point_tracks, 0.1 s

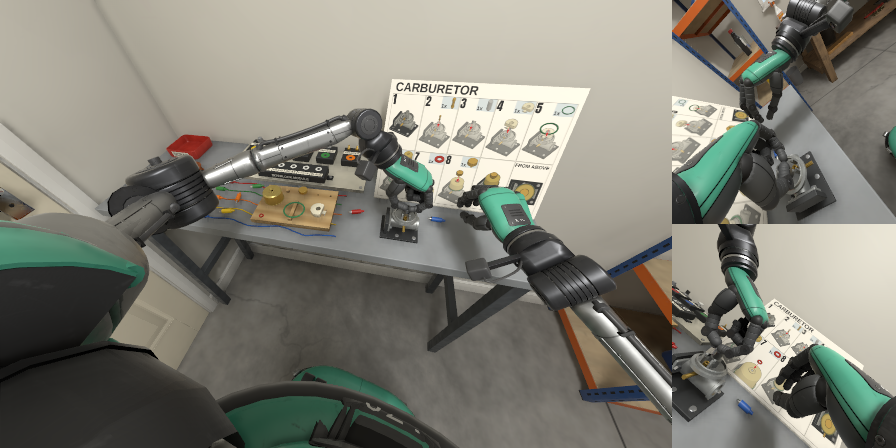R 279 -32 484, -1 -3 100, -7 -100 -3, 8, tips 15 35 124, 21 58 125, 4 58 125, -12 59 122, -28 61 110. L 165 -30 514, 10 65 76, -97 -10 22, 0, tips 17 -38 106, 20 -53 108, 7 -44 66, -10 -41 59, -21 -41 54. Base. Head 21 45. Camera 466, -3 -64 -77
0: (506.9, 205.7, 0.364)
1: (464.2, 214.8, 0.485)
2: (463.5, 202.0, 0.484)
3: (0.015, 0.035, 0.124)
4: (0.021, 0.058, 0.125)
5: (0.004, 0.058, 0.125)
6: (-0.012, 0.059, 0.122)
7: (-0.028, 0.061, 0.110)
10: (416.0, 165.9, 0.424)
11: (402.5, 209.4, 0.517)
12: (411.6, 210.2, 0.512)
13: (0.017, -0.038, 0.106)
14: (0.020, -0.053, 0.108)
15: (0.007, -0.044, 0.066)
16: (-0.010, -0.041, 0.059)
17: (-0.021, -0.041, 0.054)
base: (0.000, 0.000, 0.000)
head: (0.375, 0.790)

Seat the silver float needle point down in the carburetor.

0: (506.9, 205.7, 0.364)
1: (464.2, 214.8, 0.485)
2: (463.5, 201.9, 0.484)
3: (0.015, 0.036, 0.125)
10: (415.7, 168.6, 0.429)
11: (402.4, 211.2, 0.521)
12: (411.4, 212.0, 0.517)
13: (0.018, -0.042, 0.104)
14: (0.019, -0.050, 0.106)
16: (-0.010, -0.041, 0.060)
